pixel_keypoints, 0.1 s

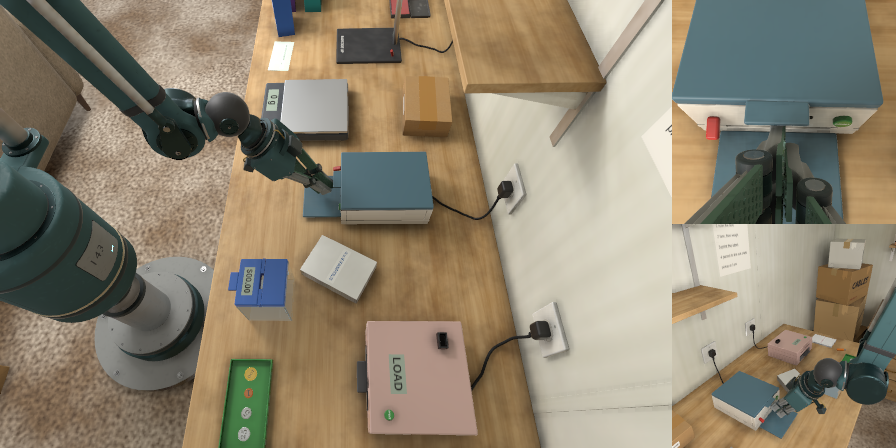R -34 -95 938, 59 39 71, -1 88 -48, 0. Camera 1581, -3 -48 -88

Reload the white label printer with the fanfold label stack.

R455403491487434495487447491
